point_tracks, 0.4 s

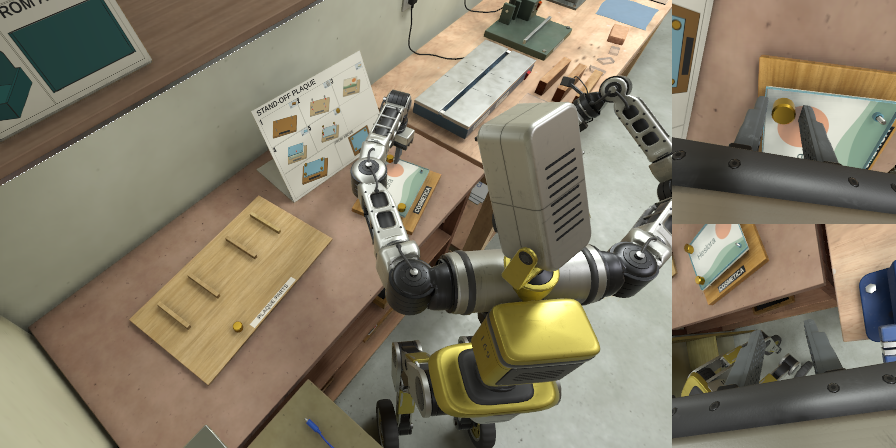R 559 -239 1183, -58 43 69, 58 -38 72, 43. L 172 -213 1349, 0 58 81, 83 45 -32, 35. Base. Camera 1030, 0 -58 -81
0: (579.3, 110.2, 1.100)
1: (534.3, 139.5, 1.160)
2: (539.7, 134.3, 1.206)
10: (393.7, 126.5, 1.252)
11: (397.0, 159.1, 1.341)
12: (381.9, 152.3, 1.358)
base: (0.000, 0.000, 0.000)

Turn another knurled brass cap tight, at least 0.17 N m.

0: (579.3, 110.2, 1.100)
1: (534.2, 139.5, 1.160)
2: (539.7, 134.3, 1.206)
10: (393.7, 126.3, 1.252)
11: (395.3, 158.3, 1.343)
12: (383.6, 152.8, 1.356)
